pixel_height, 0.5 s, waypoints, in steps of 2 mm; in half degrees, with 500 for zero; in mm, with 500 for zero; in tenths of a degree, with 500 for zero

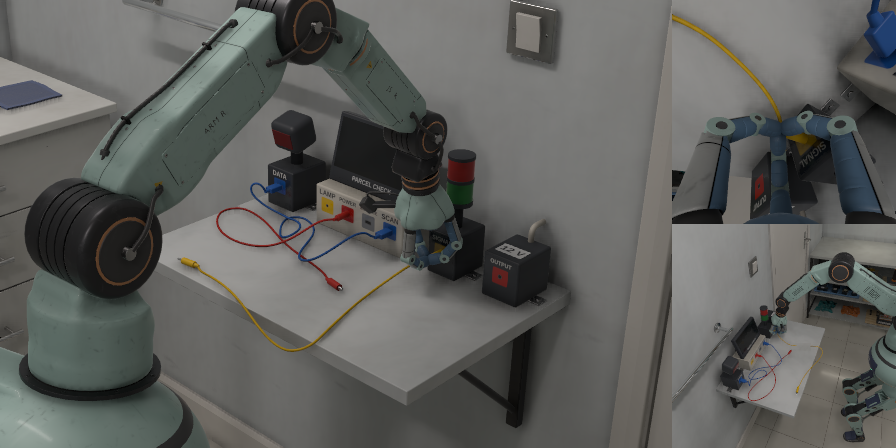R 164 846 1641, 15 97 17, 64 -22 74, 3, tips 0 -11 133, 8 0 132, -8 -3 131. Base. Camera 1666, 0 43 90, 100 -1 0

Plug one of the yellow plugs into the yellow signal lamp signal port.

R426261410500500500498t500512491i485497487m513498488 B501500500
